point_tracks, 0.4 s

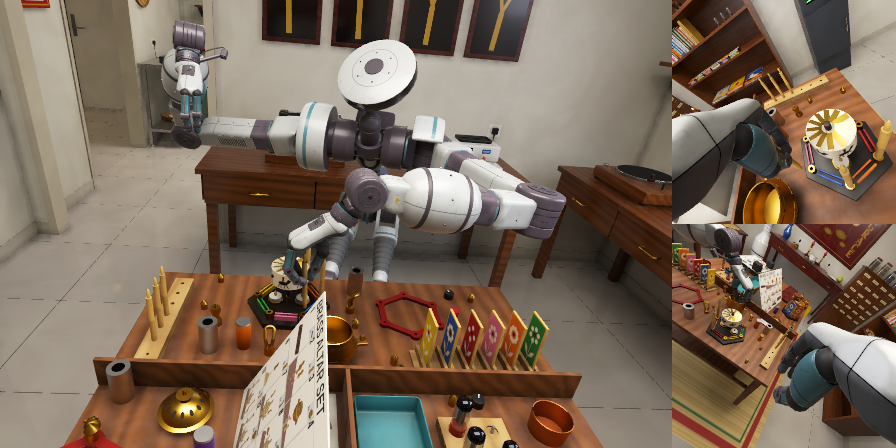R -407 -290 1232, -8 89 44, 13 45 -88, 24, tips 21 35 153, 30 80 155, 6 81 154. L -68 120 1008, -7 88 48, 96 -7 26, 0, tips 23 -51 152, 30 -68 152, 4 -72 153. Base. Camera 1475, 8 -89 -44
0: (191.5, 79.7, 1.179)
1: (195.5, 121.1, 1.252)
2: (193.1, 124.8, 1.212)
3: (0.021, 0.035, 0.153)
4: (0.030, 0.080, 0.155)
5: (0.006, 0.081, 0.154)
10: (308.1, 229.5, 0.951)
11: (310.4, 273.2, 1.011)
12: (302.2, 274.0, 1.006)
13: (0.023, -0.051, 0.152)
14: (0.030, -0.068, 0.152)
15: (0.004, -0.072, 0.153)
base: (0.000, 0.000, 0.000)

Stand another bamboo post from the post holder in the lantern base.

0: (191.6, 79.8, 1.178)
1: (195.6, 121.2, 1.251)
2: (193.2, 124.9, 1.212)
3: (0.022, 0.035, 0.153)
4: (0.030, 0.080, 0.154)
10: (308.6, 230.7, 0.960)
11: (310.6, 274.4, 1.018)
12: (302.3, 275.2, 1.013)
13: (0.022, -0.057, 0.150)
14: (0.030, -0.066, 0.152)
15: (0.005, -0.067, 0.151)
